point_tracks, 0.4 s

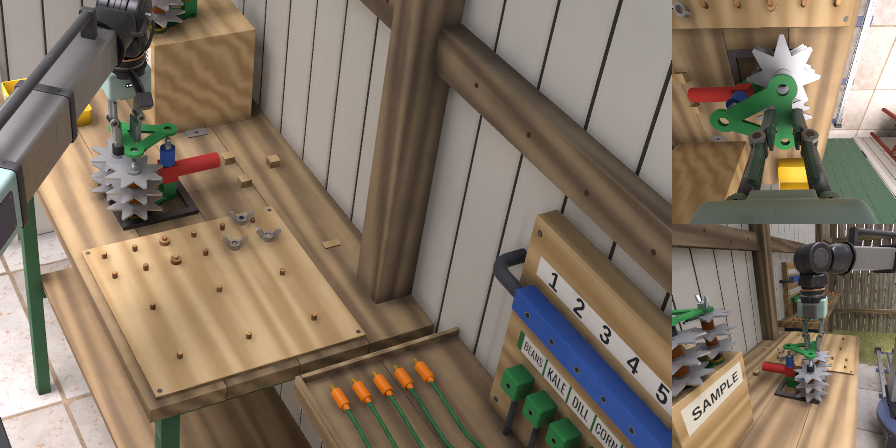R -350 -151 1865, -10 78 62, -87 23 -44, 19. Base. Camera 1184, 10 -78 -62
0: (123.9, 70.2, 1.791)
1: (136.1, 130.0, 1.874)
2: (113.6, 134.6, 1.857)
base: (0.000, 0.000, 0.000)

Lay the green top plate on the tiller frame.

0: (124.1, 72.5, 1.792)
1: (133.1, 132.8, 1.873)
2: (117.0, 136.2, 1.861)
